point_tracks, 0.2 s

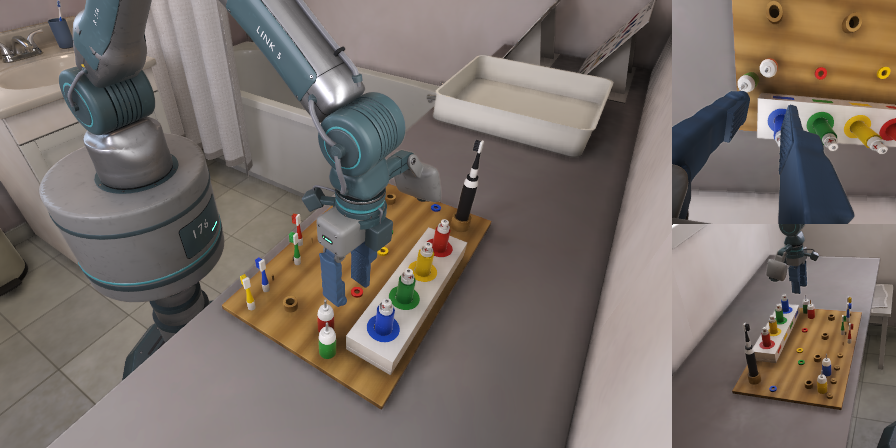R 33 83 623, 2 74 67, 71 -48 52, 39. Camera 616, 0 -76 -65
0: (358.6, 218.6, 0.542)
1: (343.3, 288.1, 0.607)
2: (369.6, 266.8, 0.638)

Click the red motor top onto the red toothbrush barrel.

0: (336.5, 223.5, 0.566)
1: (321.3, 289.4, 0.630)
2: (350.8, 271.9, 0.658)
